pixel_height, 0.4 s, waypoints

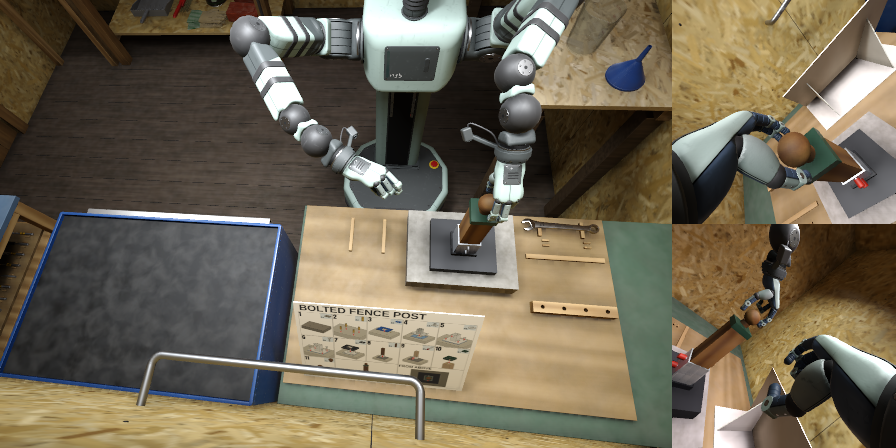R 52 779 395, 50 79 -36, 65 -61 -45, 20, tips 14 17 90, 14 62 92, 5 36 62, -8 34 56. L 268 773 360, -1 100 1, 1 -1 100, 54, tips 13 -6 105, 20 -73 106, 5 -72 105, -8 -34 55. Base. Camera 1136, -8 92 39, 100 9 0

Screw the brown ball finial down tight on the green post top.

R389193357501500501501t500500500m500500500r500500499 L490202364501408499485t500493500i500509500m500508500r500500501 B501500500
